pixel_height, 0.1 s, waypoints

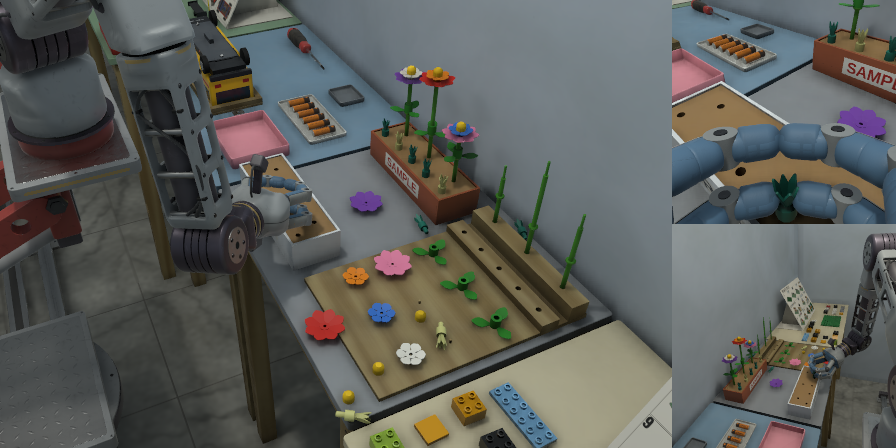R -78 644 851, 32 34 88, 94 -1 -34, 0, tips 18 -8 130, 18 5 130, -18 12 131, -18 -11 131. Base. Camera 734, 0 64 77, 100 0 0

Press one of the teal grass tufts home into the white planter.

R287197080500501500500t500501499i500498498m500496498r500503498 B500500500
